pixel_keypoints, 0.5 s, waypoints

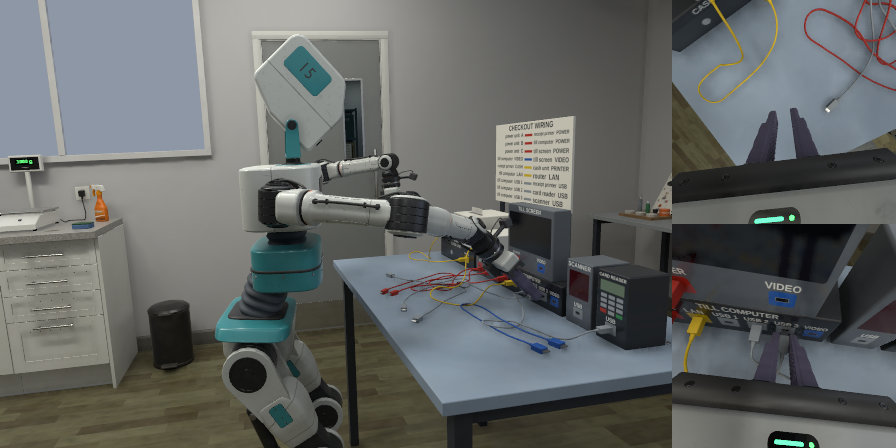R 533 187 1253, 72 66 23, 18 15 -97, 16. L 231 26 1733, 15 98 13, -20 16 -97, 22. Base. Camera 444, -5 -99 -15

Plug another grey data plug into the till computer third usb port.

R674558502699599496704602508 L556462500 B500500500
